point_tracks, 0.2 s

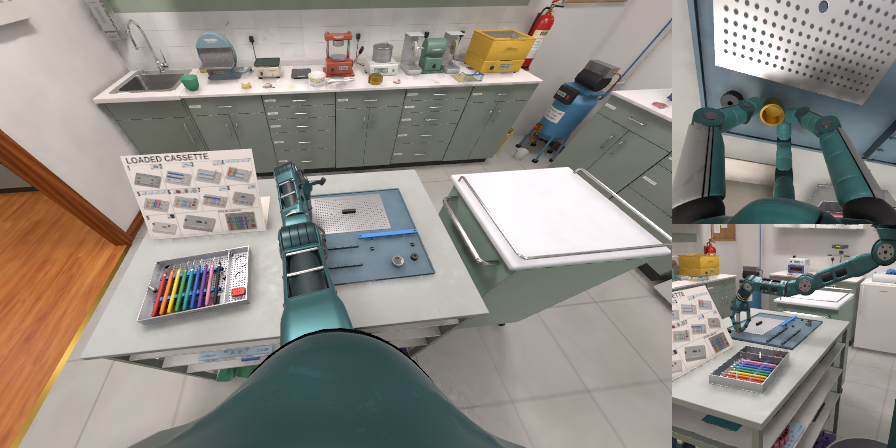R -132 -53 883, 0 63 78, -14 77 -62, 20, tips 0 -37 154, 8 4 153, -8 4 153. Base. Camera 693, 0 -63 -78
0: (297.4, 186.5, 0.790)
1: (302.6, 205.8, 0.895)
2: (300.3, 213.2, 0.871)
3: (0.000, -0.037, 0.154)
4: (0.008, 0.004, 0.153)
5: (-0.008, 0.004, 0.153)
base: (0.000, 0.000, 0.000)

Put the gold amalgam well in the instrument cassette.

0: (294.6, 181.5, 0.763)
1: (299.9, 203.6, 0.863)
2: (298.3, 208.3, 0.848)
3: (0.000, -0.033, 0.153)
4: (0.005, 0.003, 0.152)
5: (-0.004, 0.003, 0.151)
